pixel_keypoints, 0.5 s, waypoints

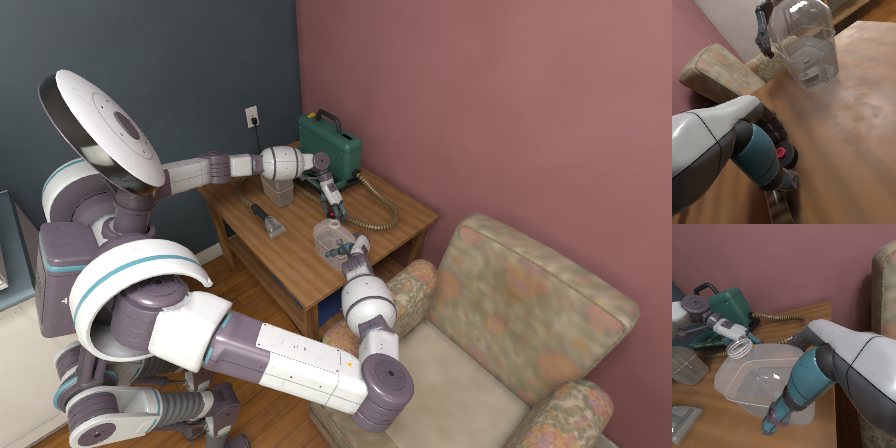R 29 83 1356, -53 4 84, 75 -45 49, 119, tips 21 -13 152, 30 130 153, 6 130 154. L -19 -42 1624, -1 74 68, -66 -52 55, 66, tips 22 -15 153, 30 -101 155, 5 -101 154. Base. Camera 1797, 0 -73 -68

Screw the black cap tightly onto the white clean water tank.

R525531501494543503518519499t500506501i500495501m500494500 L495455500490479498500491503t500495500i500505499m500505500 B500500500
